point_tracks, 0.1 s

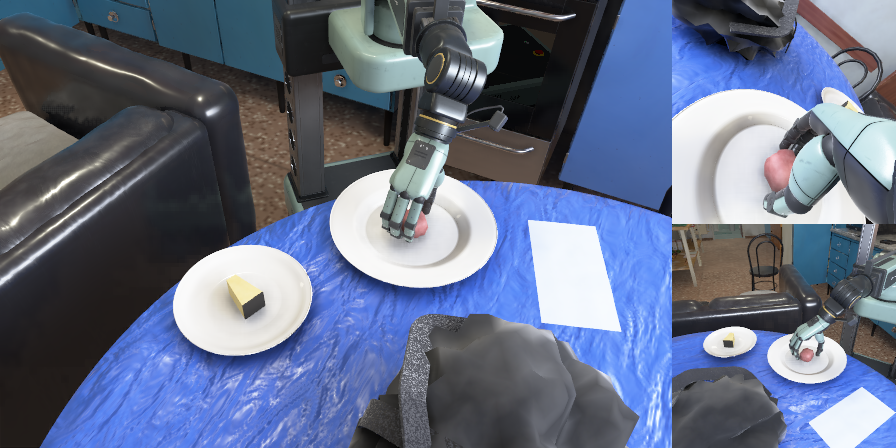R 130 -5 915, 0 70 71, -54 60 -59, 55, tips 15 11 124, 21 82 125, 4 82 125, -13 82 122. Camera 677, 0 -70 -71
0: (423.7, 161.8, 0.830)
1: (425.7, 206.3, 0.937)
2: (404.5, 233.9, 0.892)
3: (0.015, 0.011, 0.124)
4: (0.021, 0.082, 0.125)
5: (0.004, 0.082, 0.125)
6: (-0.013, 0.082, 0.122)

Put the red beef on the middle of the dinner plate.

0: (425.9, 145.4, 0.809)
1: (429.5, 190.5, 0.921)
2: (404.1, 222.9, 0.868)
3: (0.015, 0.004, 0.124)
4: (0.021, 0.090, 0.125)
5: (0.004, 0.090, 0.125)
6: (-0.013, 0.091, 0.122)
